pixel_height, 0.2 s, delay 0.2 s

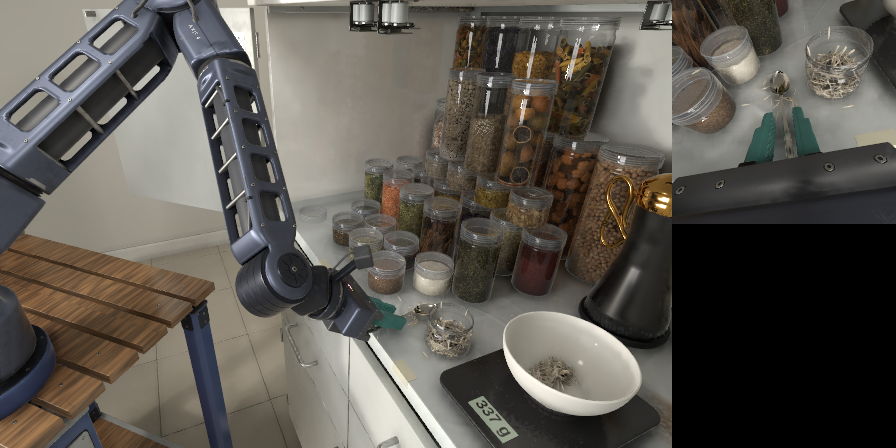R 90 435 514, 77 55 33, 40 0 -92, 22. Camera 453, 0 46 89, 100 0 0

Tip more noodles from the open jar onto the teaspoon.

R399309048501496498546
